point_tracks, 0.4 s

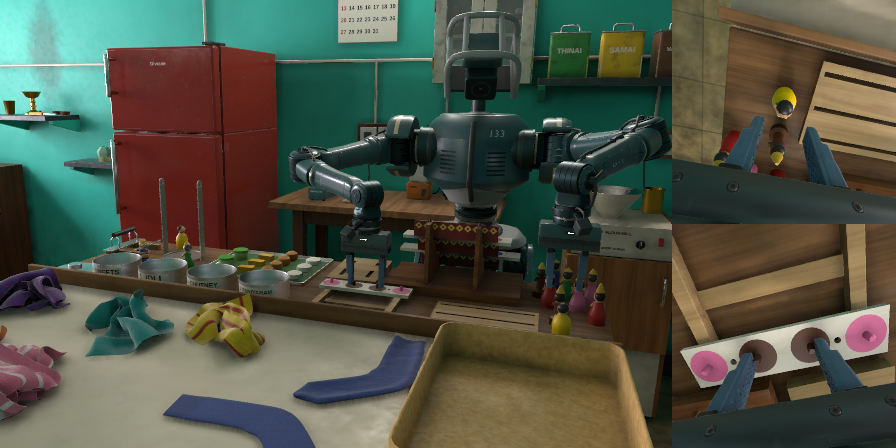R 71 135 1377, -1 98 22, -94 -8 33, 65. L 453 117 1143, 0 98 22, -94 -8 34, 44. Base. Camera 475, 1 -98 -22
0: (365.8, 230.7, 1.351)
1: (382.1, 281.6, 1.363)
2: (348.1, 277.6, 1.391)
10: (569.1, 222.7, 1.117)
11: (546.3, 279.9, 1.154)
12: (581.0, 283.7, 1.132)
base: (0.000, 0.000, 0.000)

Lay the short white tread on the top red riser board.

0: (367.3, 219.0, 1.344)
1: (381.6, 270.1, 1.358)
2: (351.5, 266.7, 1.383)
10: (569.1, 222.7, 1.117)
11: (546.3, 279.9, 1.154)
12: (580.9, 283.6, 1.132)
base: (0.000, 0.000, -0.001)
